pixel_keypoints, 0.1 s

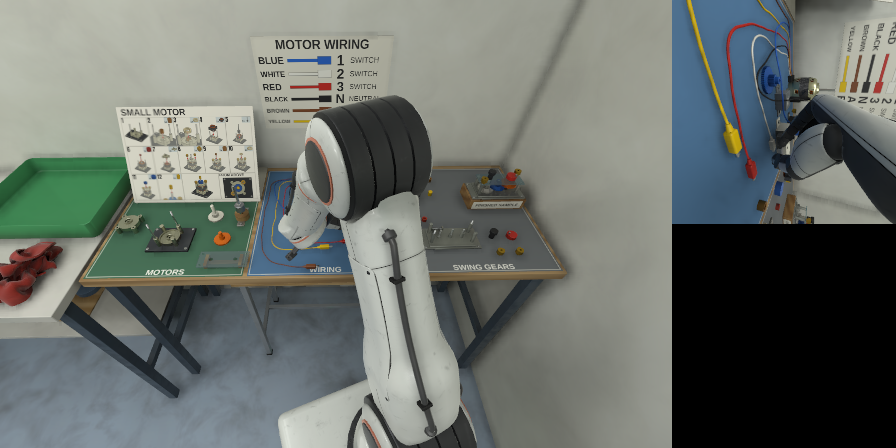R 45 -18 955, 70 23 67, -35 -72 61, 5, tips 21 48 177, 22 86 178, 9 61 105, -14 57 94, -30 56 84. Base. Camera 717, 0 -69 -73

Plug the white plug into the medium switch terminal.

R483467506513491497511483498t499500500i500499500m500499500r500500500l500500500 B500500500
